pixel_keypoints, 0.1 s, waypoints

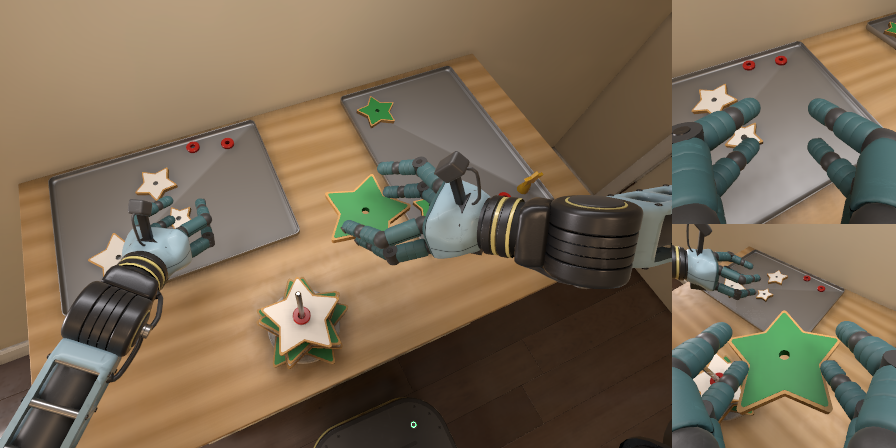R 50 -21 462, -78 -16 61, 48 -78 41, 78, tips 19 -47 131, 19 47 132, -19 39 134, -19 -39 134. L -242 -16 598, 4 -55 84, 100 8 0, 35, tips 19 26 131, 19 -26 131, -19 -29 131, -19 28 131. Base. Camera 668, 4 -45 -89

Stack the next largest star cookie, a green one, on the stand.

R630500527523571481533459496t500500500i500500500m500487499r500512499 L316554500368486500331481500t500500500i500500500m500500500r500500500 B500500500
